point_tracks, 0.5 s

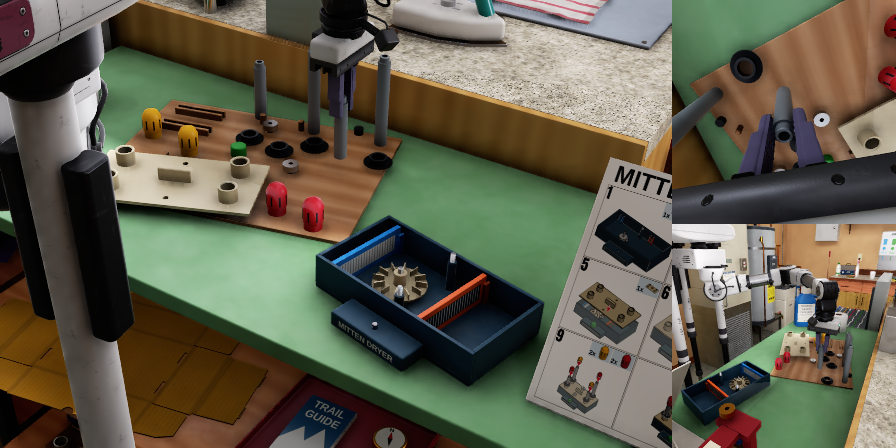R 8 -180 1422, -2 83 56, -51 48 -72, 20. Base. Camera 768, 2 -83 -56
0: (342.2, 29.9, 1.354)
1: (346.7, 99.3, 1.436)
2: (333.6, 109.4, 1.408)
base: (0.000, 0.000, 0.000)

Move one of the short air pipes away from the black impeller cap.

0: (341.8, 46.5, 1.369)
1: (343.2, 116.7, 1.443)
2: (336.6, 121.9, 1.429)
